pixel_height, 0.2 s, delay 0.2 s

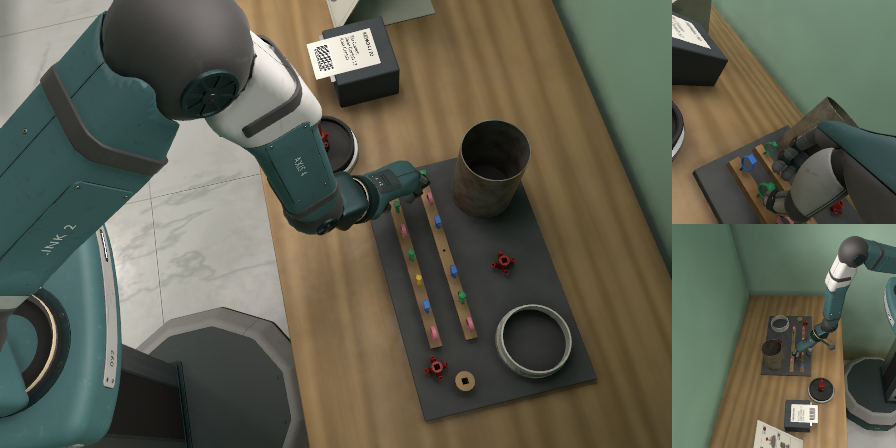R 24 876 374, 9 99 6, 85 -11 51, 22, tips 15 28 124, 24 65 125, 6 66 125. Base. Camera 945, -8 93 36, 100 8 0

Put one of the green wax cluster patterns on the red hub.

R395203051504504502501t500500501i500501500m500500500 B500500500
